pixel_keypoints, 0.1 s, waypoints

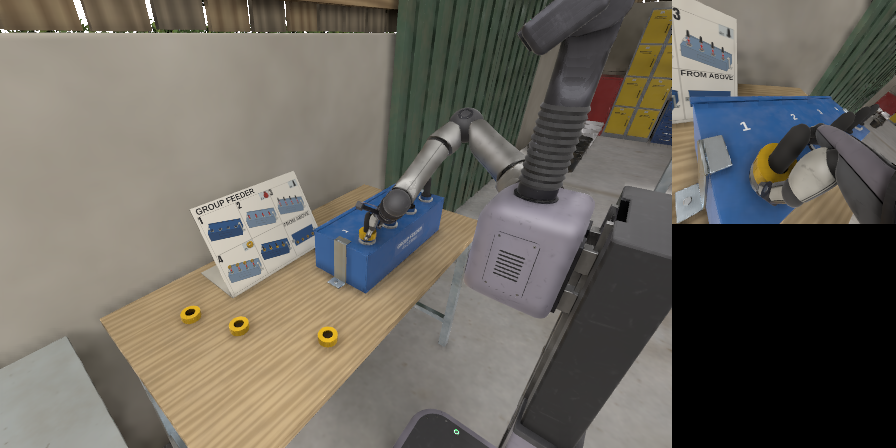R 100 27 1013, -36 76 53, 19 -50 85, 46, tips 13 11 104, 20 70 105, 6 69 105, -8 36 48. Base. Camera 713, 0 -86 -50

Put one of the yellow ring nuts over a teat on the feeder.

R545471480526517513536507489t501521496i499491500m499490498r500501499 B500500500
